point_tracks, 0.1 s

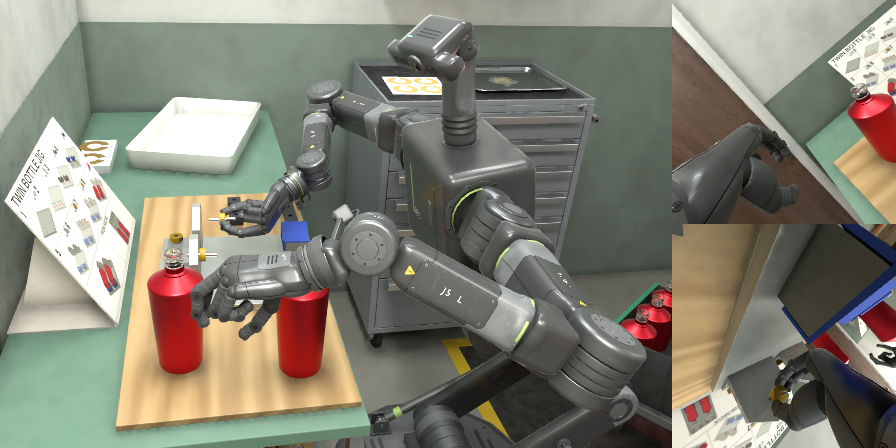R -231 -11 1426, -99 5 -10, 10 84 -53, 17, tips 15 30 124, 24 63 126, 6 62 125, -10 43 56, -22 42 51. L -142 128 875, -46 79 40, 89 40 24, 40, tips 15 -19 124, 24 -75 126, 7 -74 125, -10 -40 66, -21 -39 59. Base. Camera 762, 5 -89 -46
0: (282.6, 214.9, 1.438)
1: (225.7, 210.6, 1.436)
2: (226.0, 225.2, 1.416)
3: (0.015, 0.030, 0.124)
4: (0.024, 0.063, 0.126)
5: (0.006, 0.062, 0.125)
6: (-0.010, 0.043, 0.056)
7: (-0.022, 0.042, 0.051)
10: (264.2, 249.9, 0.826)
11: (246.5, 329.8, 0.882)
12: (203.6, 312.7, 0.868)
13: (0.015, -0.019, 0.124)
14: (0.024, -0.075, 0.126)
15: (0.007, -0.074, 0.125)
16: (-0.010, -0.040, 0.066)
17: (-0.021, -0.039, 0.059)
base: (0.000, 0.000, 0.000)

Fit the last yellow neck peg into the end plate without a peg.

0: (279.9, 220.7, 1.435)
1: (222.9, 216.1, 1.425)
2: (222.7, 224.9, 1.413)
3: (0.018, 0.054, 0.115)
4: (0.021, 0.048, 0.121)
5: (0.006, 0.051, 0.120)
7: (-0.021, 0.041, 0.051)
10: (264.0, 250.0, 0.826)
11: (246.3, 329.8, 0.882)
12: (203.4, 312.8, 0.868)
14: (0.024, -0.075, 0.125)
16: (-0.010, -0.040, 0.065)
17: (-0.021, -0.039, 0.060)
